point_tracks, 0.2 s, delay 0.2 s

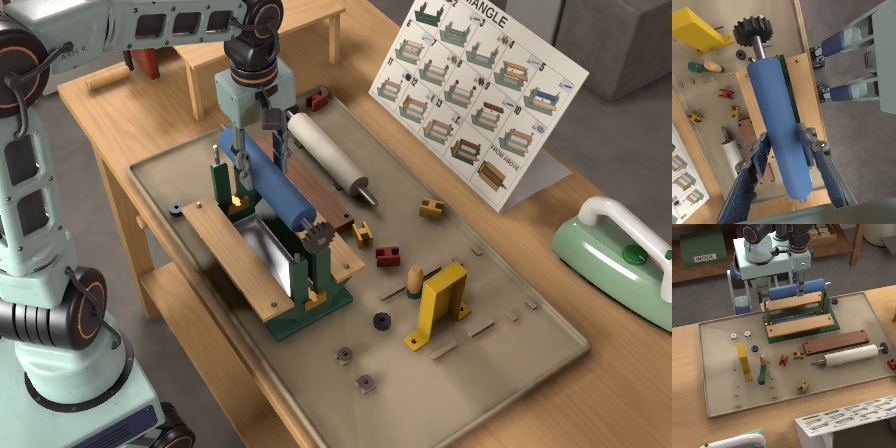R -111 -86 1224, 0 65 76, -83 42 -37, 47. Base. Camera 1112, 0 -66 -75
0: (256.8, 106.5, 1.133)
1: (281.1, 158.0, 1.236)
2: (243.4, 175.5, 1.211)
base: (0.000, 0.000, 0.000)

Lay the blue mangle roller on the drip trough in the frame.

0: (258.3, 130.7, 1.167)
1: (279.4, 180.4, 1.268)
2: (247.7, 195.3, 1.246)
